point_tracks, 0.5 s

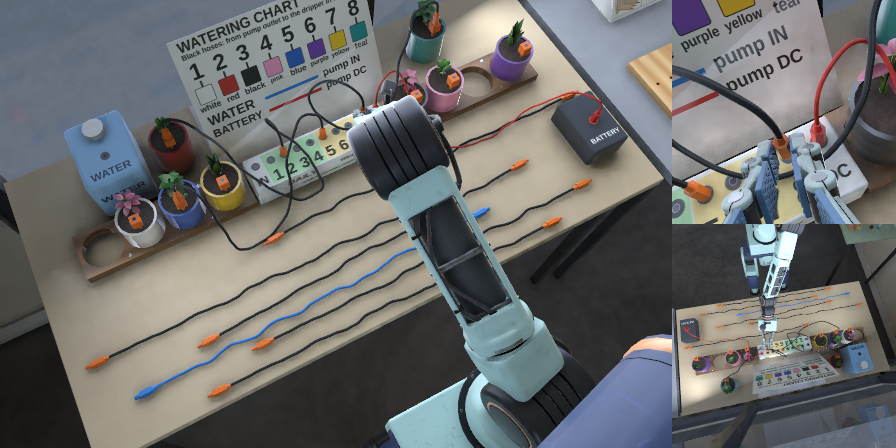R 61 -228 1286, -18 -35 92, 97 -24 9, 13. Base. Camera 1200, -1 -40 -92
0: (377.7, 126.1, 1.175)
1: (356.3, 116.2, 1.284)
2: (371.6, 112.6, 1.287)
base: (0.000, 0.000, 0.000)

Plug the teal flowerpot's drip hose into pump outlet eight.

0: (375.7, 127.0, 1.189)
1: (357.9, 116.3, 1.299)
2: (366.9, 114.1, 1.301)
